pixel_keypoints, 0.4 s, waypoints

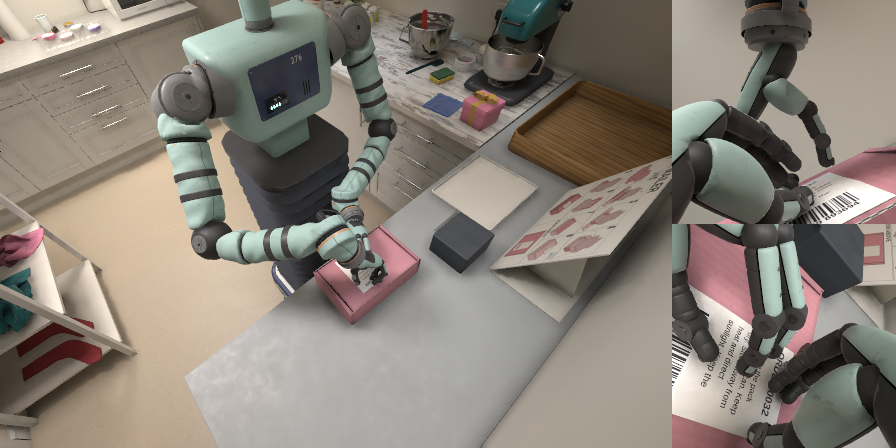R 73 136 759, -5 75 65, 96 -15 25, 26, tips 13 20 104, 18 58 105, 3 59 105. L 56 97 790, 4 100 -4, -36 5 93, 14, tips 13 -29 103, 18 -55 105, 3 -55 105. Base. Camera 1676, -7 -60 -79

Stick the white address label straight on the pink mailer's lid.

R535531504518586502538580505t500500500i501511501m500500500 L504464534503533540512531510t498521501i500494500m500494500 B500500500
